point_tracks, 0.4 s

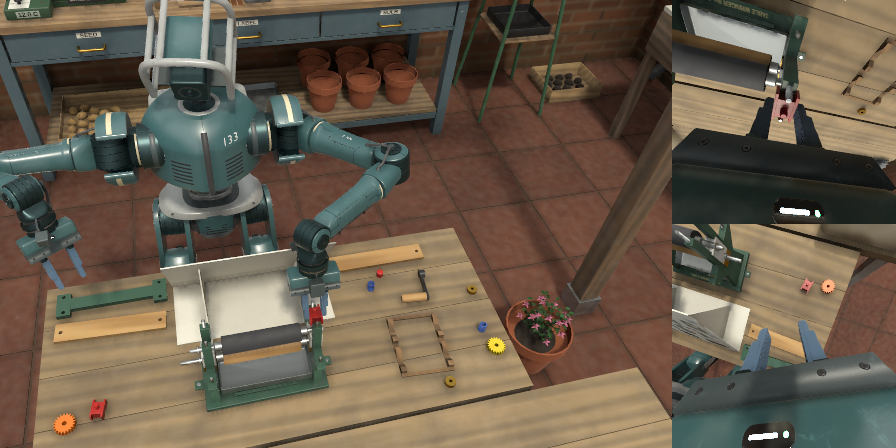R -576 115 1309, 25 85 46, -73 48 -49, 40. L -49 199 1381, 1 83 55, 97 -15 20, 29. Base. Camera 1372, 5 -69 -73
0: (43.0, 229.3, 1.254)
1: (82.0, 269.2, 1.324)
2: (56.0, 283.5, 1.294)
10: (312.1, 268.5, 1.314)
11: (324.2, 308.1, 1.386)
12: (303.2, 311.9, 1.376)
base: (0.000, 0.000, 0.000)

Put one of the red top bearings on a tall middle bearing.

0: (42.9, 229.3, 1.254)
1: (81.9, 269.1, 1.324)
2: (55.9, 283.5, 1.294)
10: (312.1, 269.5, 1.317)
11: (318.0, 310.1, 1.385)
12: (309.4, 311.7, 1.381)
